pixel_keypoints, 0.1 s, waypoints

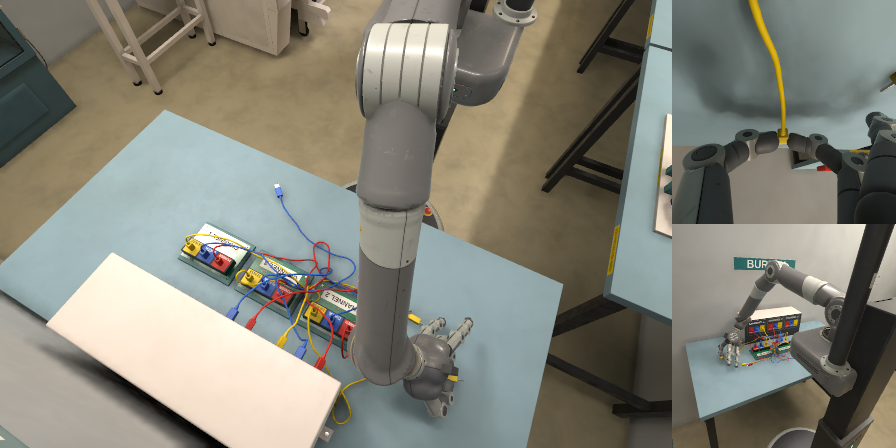R 236 316 748, 61 43 66, 20 -90 40, 8, tips 0 -18 157, 30 110 168, 0 14 160, -30 113 167. Base. Camera 839, 1 -49 -87

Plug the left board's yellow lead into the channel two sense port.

R590699408617725420617708417t500506498i500489506m500492495r500497502 B500500500
